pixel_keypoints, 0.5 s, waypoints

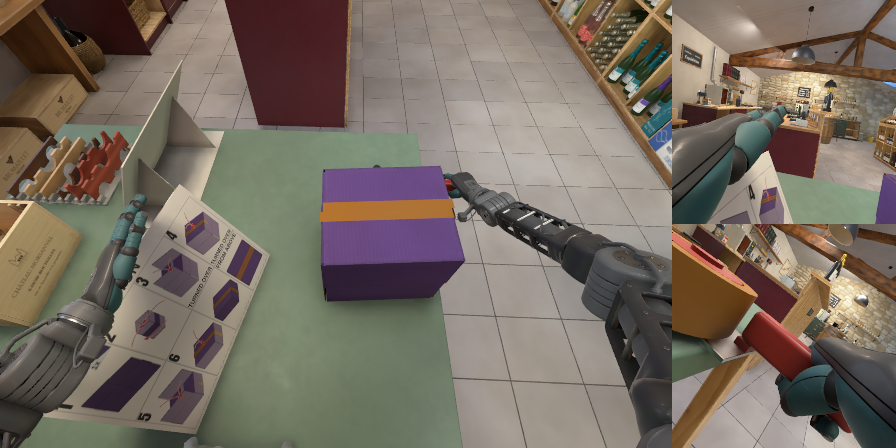R 369 -104 983, -8 17 98, -22 -97 14, 0, tips 33 78 87, 21 98 125, 6 44 80, -8 22 68. L -284 45 522, 57 -20 80, 40 92 -6, 29, tips 55 -104 74, 27 -143 96, 4 -153 102, -18 -144 98. Base. Head -25 58. Camera 752, 0 -53 -85

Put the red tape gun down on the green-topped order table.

R628437503615479495604429510t485391524i500528484m498580531r494601541 L254570499342554500333520499t500500500r501500500 B500500500
